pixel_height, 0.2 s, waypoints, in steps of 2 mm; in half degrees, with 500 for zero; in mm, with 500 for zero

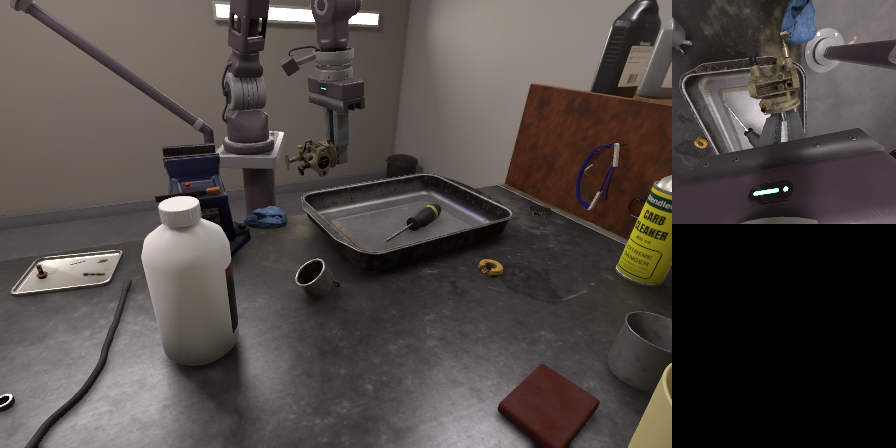R 11 215 708, 8 99 7, -58 -1 82, 11. Camera 1256, 2 46 89, 100 -3 0

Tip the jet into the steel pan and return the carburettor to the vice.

R365169507500496499489
